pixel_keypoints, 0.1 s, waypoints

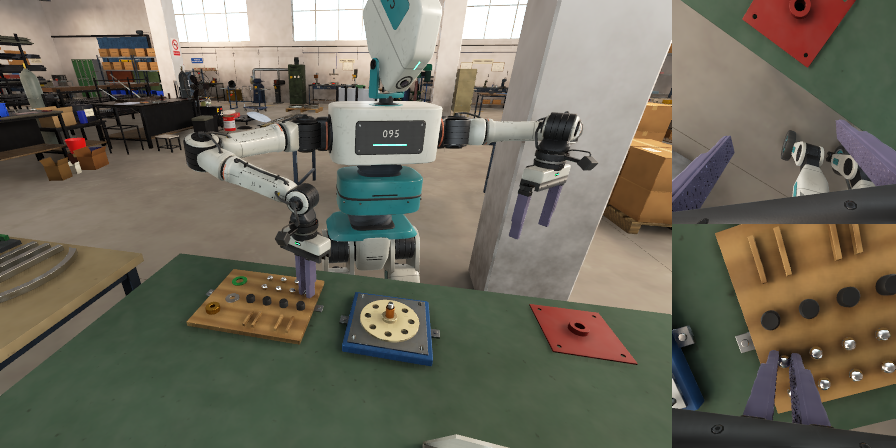R -77 176 846, 0 90 43, -80 -26 54, 15. L 517 8 852, 0 90 43, -85 23 -47, 128. Base. Camera 539, 1 -90 -43

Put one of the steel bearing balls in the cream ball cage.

R468538497474599500466594495 L704439500676513500707494500 B500500500
